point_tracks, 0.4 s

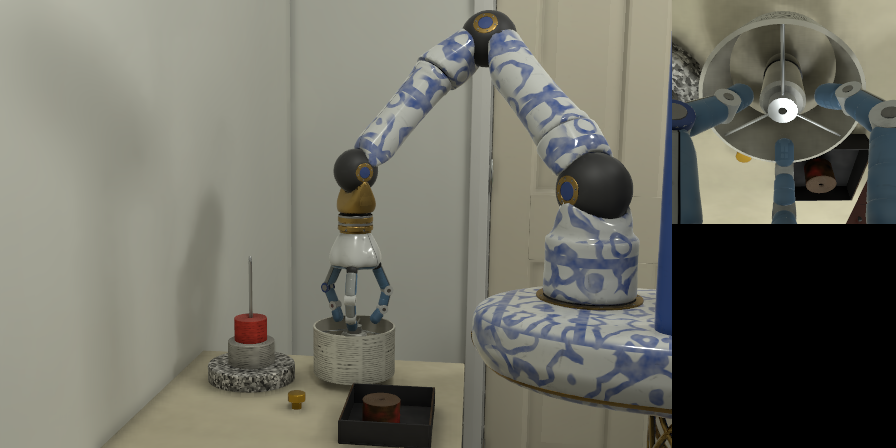R 33 160 1471, 0 99 15, 77 9 -63, 55, tips 0 -36 147, 31 18 147, -31 18 146. Base. Camera 489, 0 -99 -15
0: (354.4, 247.3, 1.454)
1: (337.0, 312.7, 1.495)
2: (371.7, 319.8, 1.448)
3: (0.000, -0.036, 0.147)
4: (0.031, 0.018, 0.147)
5: (-0.031, 0.018, 0.146)
base: (0.000, 0.000, 0.000)

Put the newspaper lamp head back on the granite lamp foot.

0: (354.7, 261.7, 1.457)
1: (337.2, 326.5, 1.499)
2: (371.9, 334.2, 1.451)
3: (0.000, -0.036, 0.146)
5: (-0.030, 0.017, 0.146)
